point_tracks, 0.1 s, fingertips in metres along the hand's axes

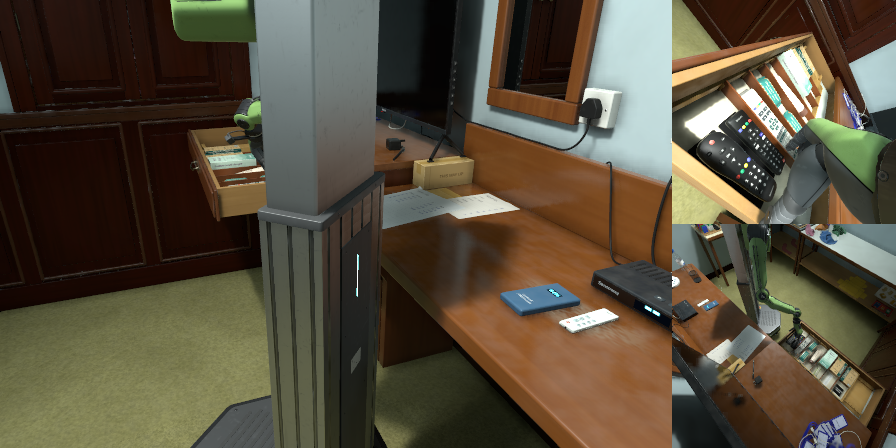R -208 -163 1502, 42 84 35, -30 -24 92, 69, tips 15 -12 123, 16 101 125, 6 44 75, -10 40 66. Base. Camera 1226, 0 -92 -39
0: (250.7, 137.1, 1.460)
1: (271.5, 173.4, 1.461)
2: (266.7, 169.4, 1.543)
3 thumb: (0.015, -0.012, 0.123)
4 index: (0.016, 0.101, 0.125)
5 middle: (0.006, 0.044, 0.075)
6 ring: (-0.010, 0.040, 0.066)
base: (0.000, 0.000, 0.000)

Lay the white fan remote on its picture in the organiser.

0: (247.4, 134.2, 1.451)
1: (269.7, 169.3, 1.469)
2: (263.7, 166.3, 1.531)
3 thumb: (0.015, 0.004, 0.123)
4 index: (0.015, 0.091, 0.125)
6 ring: (-0.010, 0.040, 0.065)
